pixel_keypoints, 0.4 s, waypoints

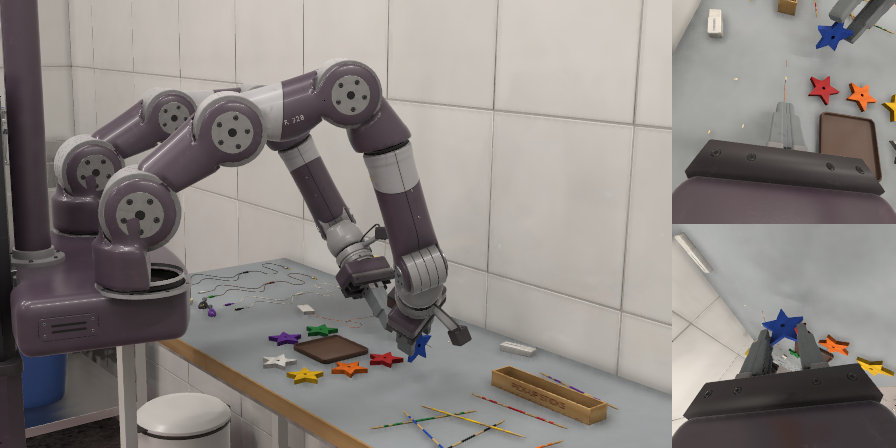R 127 182 1565, 3 54 84, -59 69 -42, 37. L 97 173 1738, 43 78 -45, -81 12 -58, 0. Base. Camera 569, 0 -98 -21

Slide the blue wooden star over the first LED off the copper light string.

R599610528611645524592678528 L522547500546628499556624500 B500500500
